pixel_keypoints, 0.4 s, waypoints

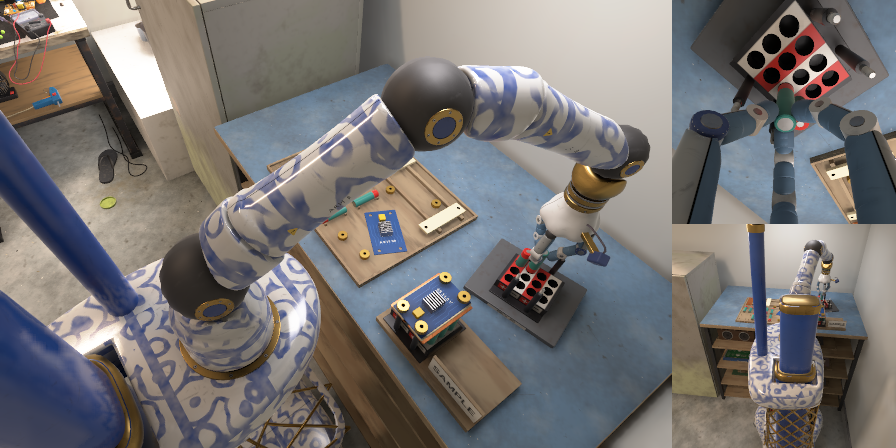R 389 53 781, 0 61 79, -91 -32 24, 14, tips 0 -14 146, 13 8 146, -13 8 146. Base. Camera 1597, 2 -61 -79

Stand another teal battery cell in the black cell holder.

R731489518709550518697545514t500505497i494497497m508497496 B500500500
